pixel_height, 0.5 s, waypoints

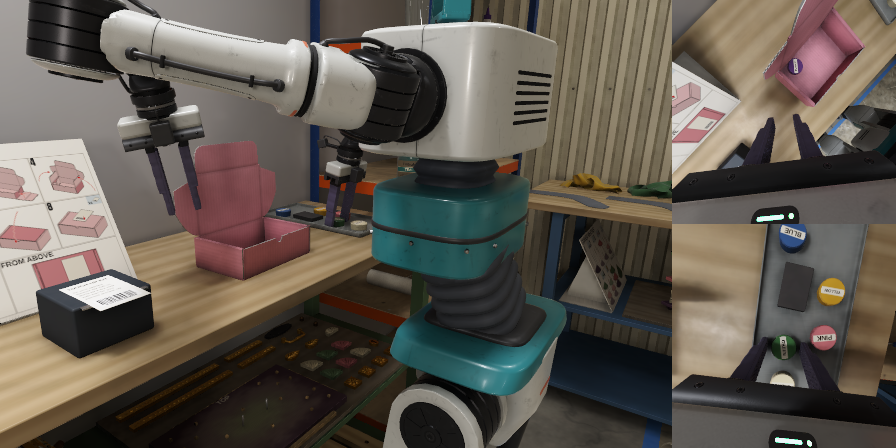R 8 341 1314, -16 98 12, 59 0 81, 59. L -272 200 863, 13 97 20, 95 -18 27, 34. Base. Camera 361, 0 26 97, 100 -1 0

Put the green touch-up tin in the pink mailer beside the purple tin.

R336218021500500500480 L183203162
